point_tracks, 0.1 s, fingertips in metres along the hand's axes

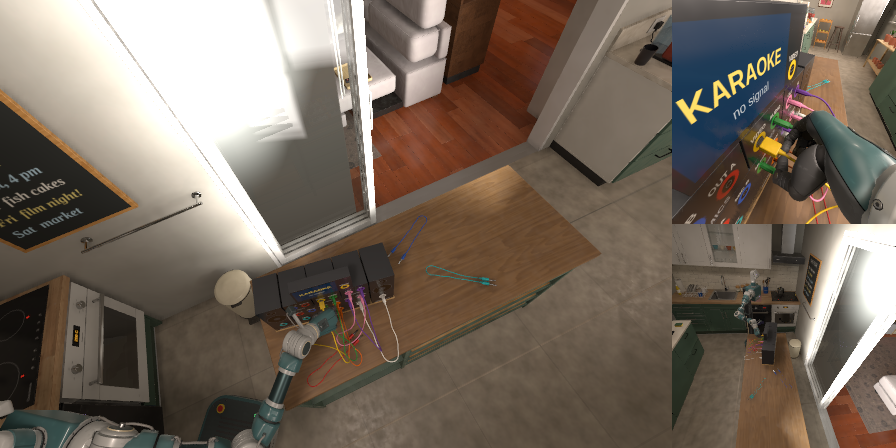R -42 333 1173, -4 3 100, 91 -40 5, 0, tips 17 34 107, 19 53 109, 7 44 74, -10 40 66, -22 39 59. Base. Camera 2213, -14 -52 -84
0: (324.2, 318.6, 1.053)
1: (321.5, 311.0, 1.172)
2: (326.3, 308.8, 1.173)
3 thumb: (0.017, 0.034, 0.107)
4 index: (0.019, 0.053, 0.109)
5 middle: (0.007, 0.044, 0.074)
6 ring: (-0.010, 0.040, 0.066)
7 little: (-0.022, 0.039, 0.059)
base: (0.000, 0.000, 0.000)

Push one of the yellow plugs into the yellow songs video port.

0: (323.4, 317.2, 1.054)
1: (320.8, 309.8, 1.173)
2: (325.6, 307.6, 1.175)
3 thumb: (0.018, 0.039, 0.105)
4 index: (0.020, 0.049, 0.106)
5 middle: (0.007, 0.044, 0.072)
6 ring: (-0.010, 0.040, 0.064)
7 little: (-0.021, 0.039, 0.057)
